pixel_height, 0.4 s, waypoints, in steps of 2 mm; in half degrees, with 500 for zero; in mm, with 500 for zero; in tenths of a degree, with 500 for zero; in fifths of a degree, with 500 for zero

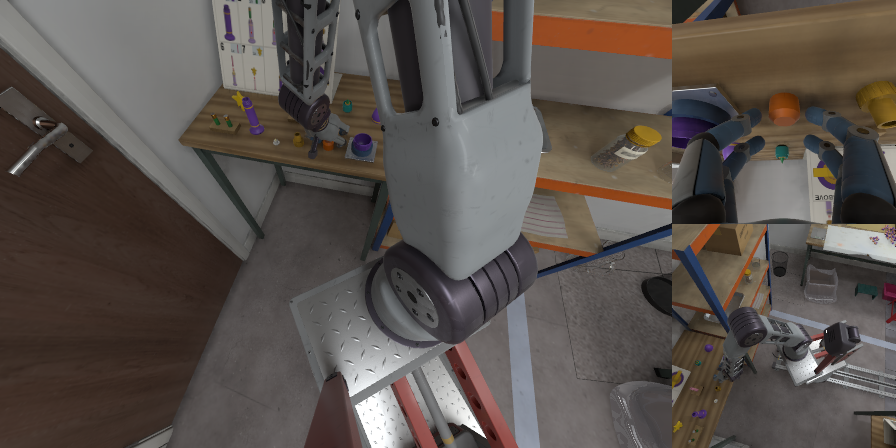R -19 481 562, 17 81 56, -96 0 29, 48, tips 18 -32 146, 18 32 146, -18 31 146, -18 -32 146. Base. Head -25 62. Camera 1314, 0 88 47, 100 0 0

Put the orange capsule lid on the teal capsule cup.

R330135413446500516499t500500500i500500500m500500500r500500500 B500500500
